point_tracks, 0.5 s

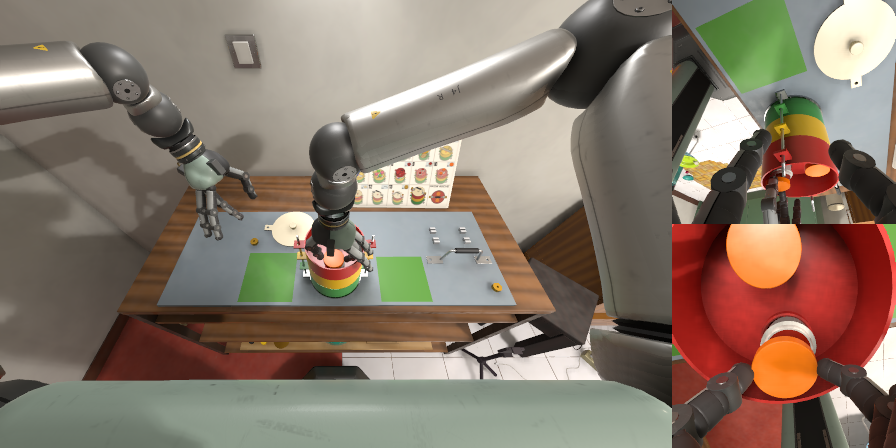R -6 79 558, -1 60 80, 99 9 -6, 48, tips 0 -33 145, 23 89 140, 0 32 146, -23 89 139. L -236 -44 561, 36 65 67, 42 -75 50, 45, tips 0 44 145, 23 -92 137, 0 -18 157, -23 -92 137. Base. Head 0 52. Camera 699, 0 -61 -79
0: (332.6, 226.2, 0.463)
1: (318.9, 253.9, 0.560)
2: (346.3, 256.6, 0.556)
3: (0.000, -0.033, 0.145)
4: (0.023, 0.089, 0.140)
5: (0.000, 0.032, 0.146)
6: (-0.023, 0.089, 0.139)
10: (202.6, 165.4, 0.481)
11: (247.2, 196.2, 0.577)
12: (230.5, 215.0, 0.545)
13: (0.000, 0.044, 0.145)
14: (0.023, -0.092, 0.137)
15: (0.000, -0.018, 0.157)
16: (-0.023, -0.092, 0.137)
base: (0.000, 0.000, 0.000)
head: (-0.001, 0.907)

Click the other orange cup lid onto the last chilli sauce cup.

0: (333.4, 225.4, 0.464)
1: (322.6, 253.4, 0.561)
2: (343.9, 255.6, 0.558)
3: (0.000, -0.029, 0.144)
5: (0.000, 0.027, 0.146)
10: (202.6, 165.4, 0.481)
11: (247.1, 196.2, 0.578)
12: (230.4, 215.0, 0.545)
13: (0.000, 0.045, 0.145)
head: (0.001, 0.907)
